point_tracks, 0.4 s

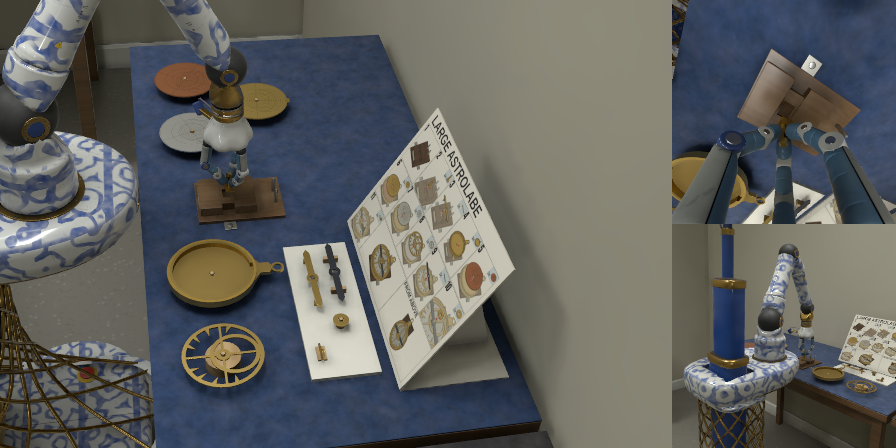R -207 -90 1860, -5 74 67, 97 -11 20, 6, tips 0 -12 146, 10 5 147, -9 5 146. Base. Camera 1266, 6 -74 -67
0: (226.9, 126.2, 1.780)
1: (221.6, 177.1, 1.857)
2: (234.8, 175.8, 1.862)
3: (0.000, -0.012, 0.146)
4: (0.010, 0.005, 0.147)
5: (-0.009, 0.005, 0.146)
base: (0.000, 0.000, 0.000)

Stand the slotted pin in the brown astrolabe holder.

0: (224.8, 128.2, 1.793)
1: (220.8, 178.3, 1.871)
2: (231.1, 177.3, 1.875)
3: (0.000, -0.006, 0.144)
4: (0.003, 0.000, 0.143)
5: (-0.003, 0.001, 0.143)
